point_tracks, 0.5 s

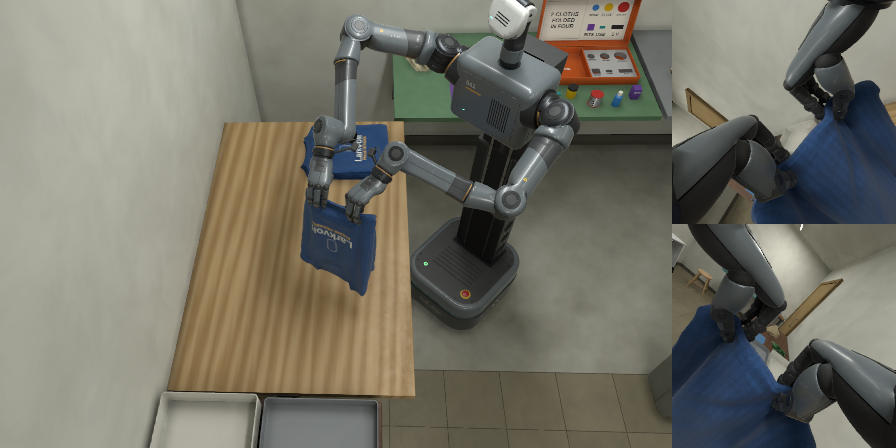R -43 -63 1687, -9 81 58, -16 57 -81, 3, tips 16 32 124, 24 51 125, 6 53 124, -13 47 120. L 51 -24 1650, -16 78 61, 75 -30 59, 4, tips 17 -31 123, 24 -50 125, 6 -51 125, -13 -49 121. Base. Camera 1758, -5 -58 -81
0: (323.9, 167.7, 1.617)
1: (321.5, 200.1, 1.696)
2: (320.1, 204.2, 1.677)
3: (0.016, 0.032, 0.124)
4: (0.024, 0.051, 0.125)
5: (0.006, 0.053, 0.124)
6: (-0.013, 0.047, 0.120)
10: (360.1, 181.3, 1.577)
11: (355.3, 213.6, 1.657)
12: (349.4, 216.0, 1.643)
13: (0.017, -0.031, 0.123)
14: (0.024, -0.050, 0.125)
15: (0.006, -0.051, 0.125)
16: (-0.013, -0.049, 0.121)
base: (0.000, 0.000, 0.000)

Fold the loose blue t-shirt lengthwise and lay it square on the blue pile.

0: (326.6, 171.9, 1.605)
1: (322.1, 203.8, 1.685)
2: (321.1, 207.5, 1.669)
3: (0.021, 0.064, 0.111)
4: (0.022, 0.031, 0.116)
5: (0.006, 0.046, 0.121)
6: (-0.012, 0.045, 0.119)
10: (359.6, 185.6, 1.567)
11: (355.5, 218.6, 1.645)
12: (350.0, 220.4, 1.634)
13: (0.020, -0.059, 0.112)
14: (0.023, -0.031, 0.116)
15: (0.006, -0.043, 0.120)
16: (-0.012, -0.049, 0.121)
